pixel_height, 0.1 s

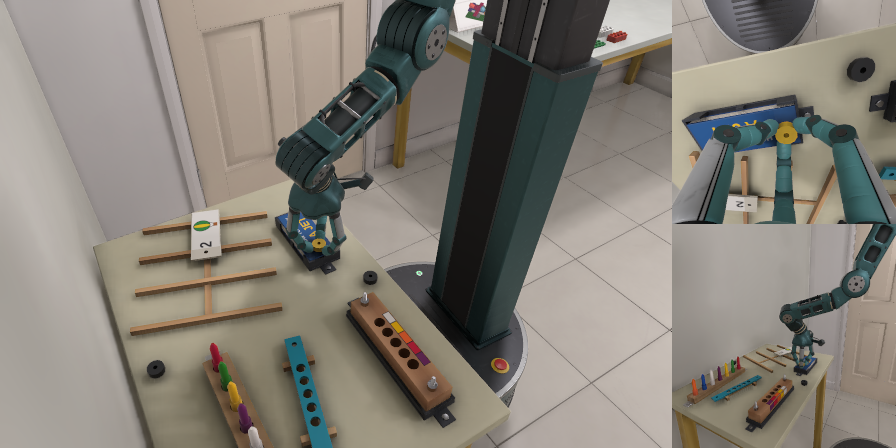R -40 637 671, -1 100 0, -19 0 -98, 19, tips 0 -16 152, 18 10 152, -14 8 153. Base. Camera 678, -1 66 75, 100 1 0

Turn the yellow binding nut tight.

R317243040500554499485t500509496i485492493m515492492 B500500500
